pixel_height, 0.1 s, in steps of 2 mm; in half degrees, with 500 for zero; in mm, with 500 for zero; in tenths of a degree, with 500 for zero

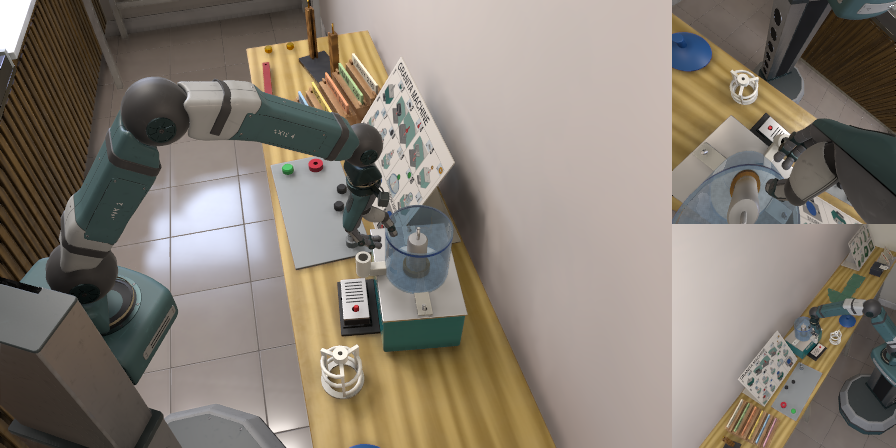R 46 908 792, 62 79 2, -79 62 -2, 24, tips 15 27 124, 24 66 125, 6 66 125. Base. Camera 1954, -4 74 67, 100 6 0

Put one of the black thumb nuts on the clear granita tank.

R383230531500500500502t500497500i500503500m500503500 B500500500
